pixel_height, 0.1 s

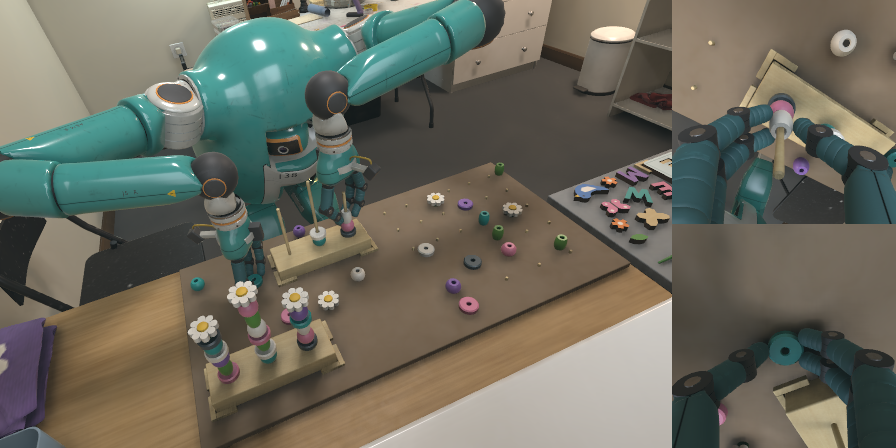R -224 552 505, 0 100 1, 1 -1 100, 25, tips 0 -22 145, 12 20 147, -12 20 147. L -41 486 592, 0 100 0, -63 0 -78, 16, tips 0 16 146, 12 -18 147, -12 -15 146. Base. Camera 581, -8 65 75, 99 12 0

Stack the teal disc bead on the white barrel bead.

R252277027501500500485t500506499i500497499m500497499 L343212096500500500505t500503500i500498500m500497500 B500500500
